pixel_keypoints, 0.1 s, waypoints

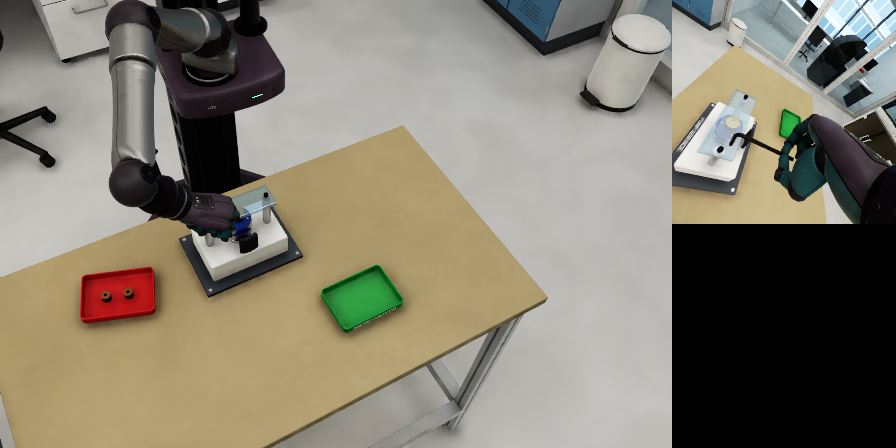R -224 16 1269, -1 58 82, 96 -23 17, 0, tips 18 38 105, 19 52 108, 7 45 62, -10 43 56, -22 41 51. Base. Camera 1255, 5 -60 -80

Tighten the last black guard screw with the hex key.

R372475507376531507390524508t502510495i503488492r500500500l501499501 B500500500
